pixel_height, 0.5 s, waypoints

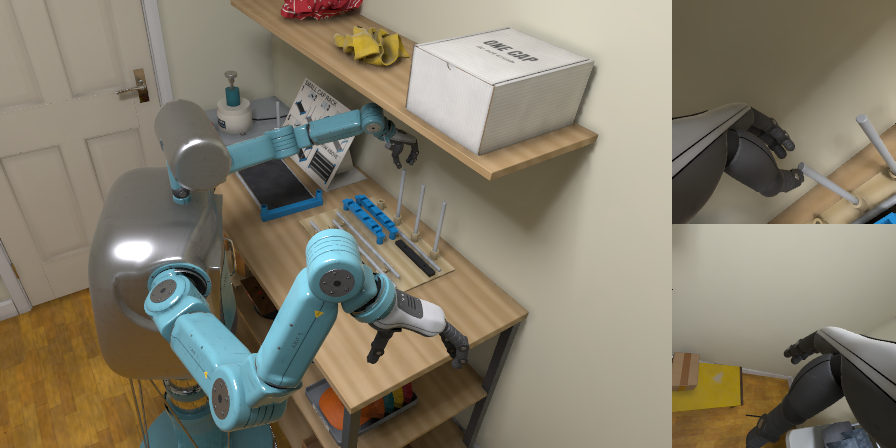R 135 609 471, 9 100 0, 100 -9 -2, 96, tips 15 -12 123, 21 106 124, 4 106 125. L 249 867 1421, 12 99 8, -84 14 -52, 25, tips 15 -27 124, 24 -67 125, 7 -67 126. Base. Camera 1122, 2 62 78, 100 -4 0

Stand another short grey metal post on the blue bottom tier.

R413355512 L402175203500500500501t500500500i500500500m500500500 B500500500
